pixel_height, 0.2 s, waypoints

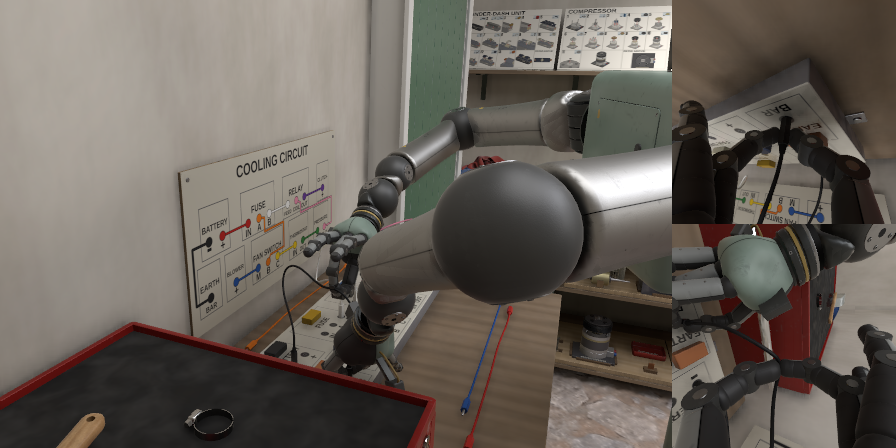R -4 350 793, -37 41 -83, -17 -91 -38, 0, tips 0 -12 129, 23 78 145, 0 2 132, -23 78 145. L 25 490 776, -19 82 54, -89 9 -44, 4, tips 0 12 144, 23 -83 143, 0 -9 146, -23 -84 143. Base. Camera 544, 0 29 96, 100 -1 0

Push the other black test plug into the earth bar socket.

R331286194501500500501t500507495i500501500m500486490r500500500 L349369053499500499504t500502500i500500500m500499500r500499500 B500500500
